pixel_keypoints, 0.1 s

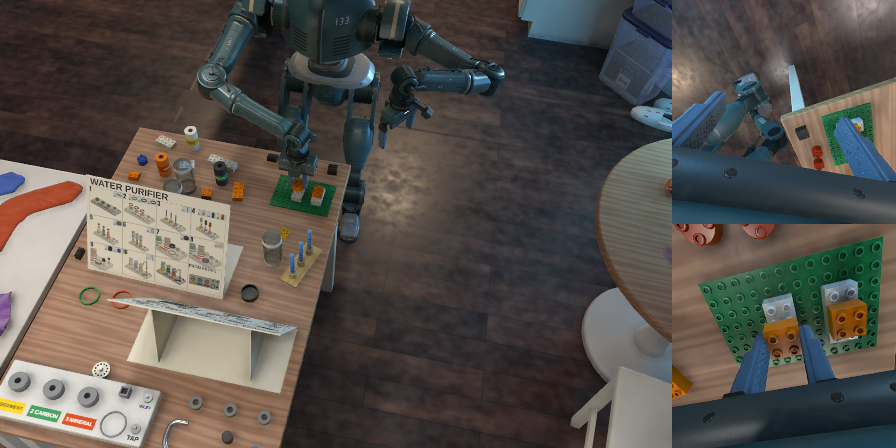R -118 -128 1948, -3 59 80, 97 21 -11, 31. L 178 -267 1836, -3 58 81, -72 55 -43, 110. Base. Camera 1567, 4 -58 -81

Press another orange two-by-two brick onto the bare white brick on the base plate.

R461399500459437499464438501 L563320500 B500500500
